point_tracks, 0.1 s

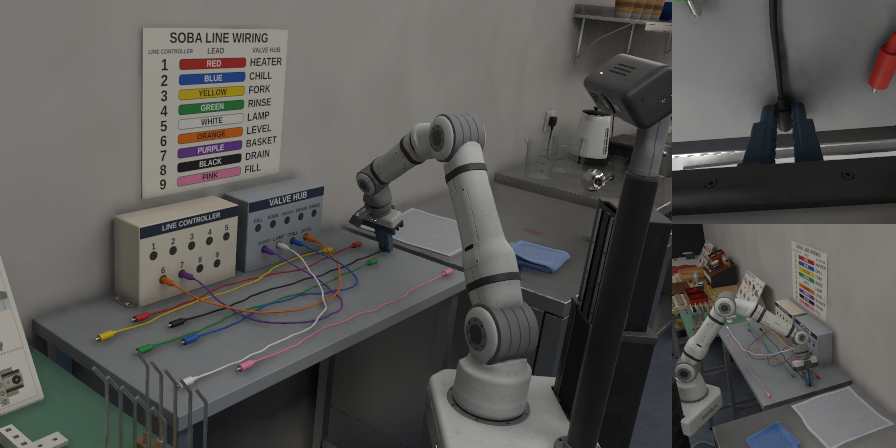R 135 60 1968, 18 79 59, -76 -27 59, 13. Base. Camera 681, 9 -94 -32
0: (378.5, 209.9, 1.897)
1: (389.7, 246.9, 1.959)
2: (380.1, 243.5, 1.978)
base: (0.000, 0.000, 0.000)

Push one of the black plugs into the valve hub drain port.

0: (379.0, 207.4, 1.892)
1: (387.8, 243.7, 1.958)
2: (381.7, 241.6, 1.970)
base: (0.000, 0.000, 0.001)
